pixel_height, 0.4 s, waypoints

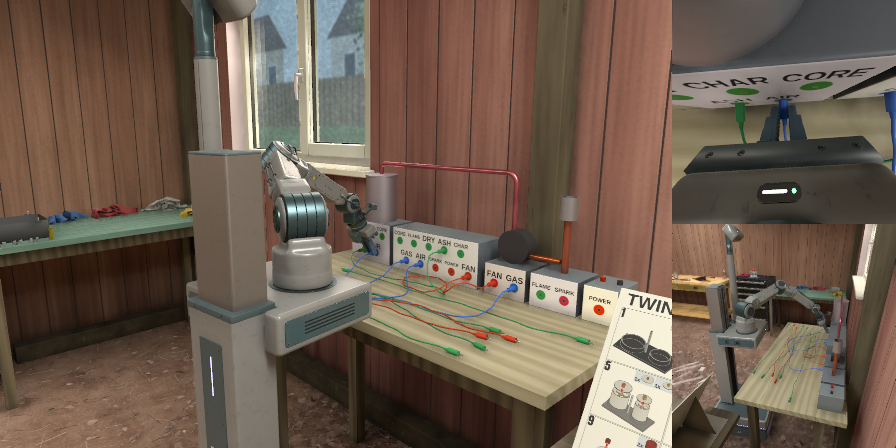R 124 475 1867, 39 86 33, 65 -1 -76, 12. Base. Camera 522, 0 19 98, 100 2 0

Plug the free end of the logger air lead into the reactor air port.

R370250047500500500510 B500500501
